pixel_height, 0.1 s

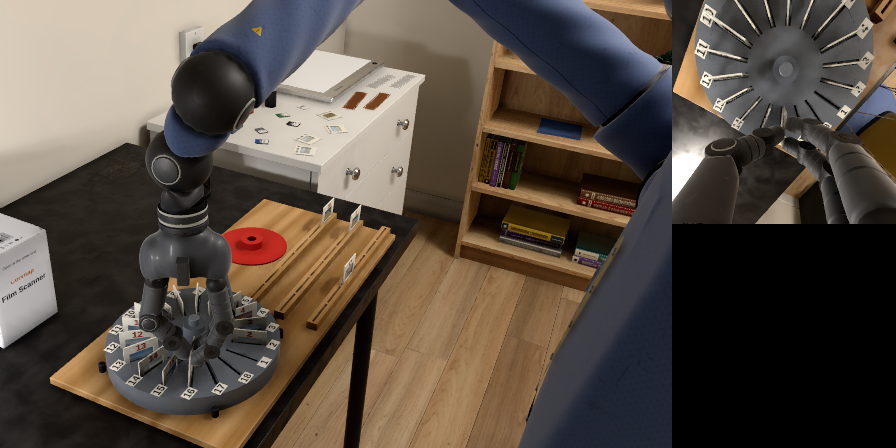R -150 608 715, 3 100 -7, 99 -2 11, 0, tips 0 -10 176, 15 10 178, -15 8 178. Camera 700, 3 50 87, 100 -7 0

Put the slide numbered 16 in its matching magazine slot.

R190349087504500501500t500510495i500493497m500491495
